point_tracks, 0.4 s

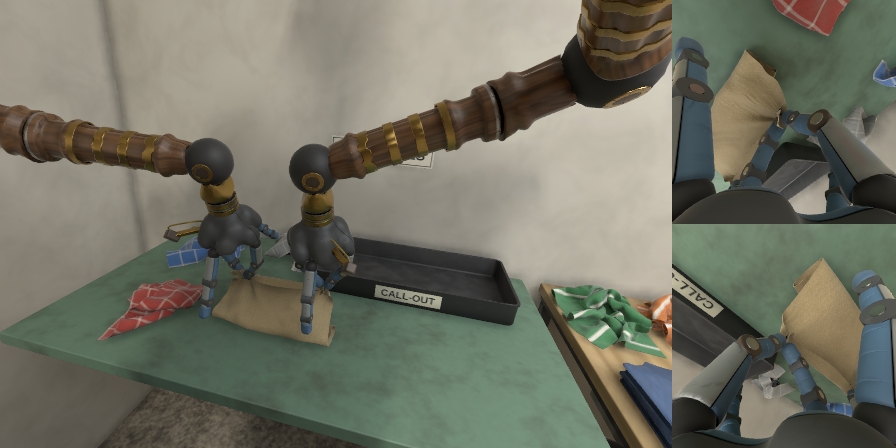R -27 125 730, 3 76 65, -97 -15 21, 0, tips 0 -9 180, 116 0 177, 0 9 180, -116 0 177. L -213 107 767, 3 76 64, -90 -26 35, 0, tips 0 9 179, 127 0 172, 0 -10 179, -129 0 171. Base. Camera 485, 6 -93 -36
0: (319.2, 240.3, 0.652)
1: (326.9, 281.1, 0.728)
2: (318.1, 279.4, 0.732)
3: (0.000, -0.009, 0.180)
4: (0.116, 0.000, 0.177)
5: (0.000, 0.009, 0.180)
6: (-0.116, 0.000, 0.177)
10: (230.2, 230.3, 0.690)
11: (238.9, 268.2, 0.771)
12: (245.9, 270.8, 0.764)
13: (0.000, 0.009, 0.179)
14: (0.127, 0.000, 0.172)
15: (0.000, -0.010, 0.179)
16: (-0.129, 0.000, 0.171)
base: (0.000, 0.000, 0.000)

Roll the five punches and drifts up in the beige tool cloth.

0: (322.3, 245.2, 0.680)
1: (328.8, 285.4, 0.753)
2: (320.3, 283.7, 0.757)
3: (0.000, 0.006, 0.171)
5: (0.000, -0.012, 0.167)
6: (-0.115, 0.000, 0.177)
10: (235.5, 234.5, 0.715)
11: (243.0, 272.0, 0.793)
12: (249.9, 274.4, 0.786)
13: (0.000, -0.003, 0.172)
14: (0.129, 0.000, 0.171)
15: (0.000, 0.008, 0.168)
16: (-0.129, 0.000, 0.170)
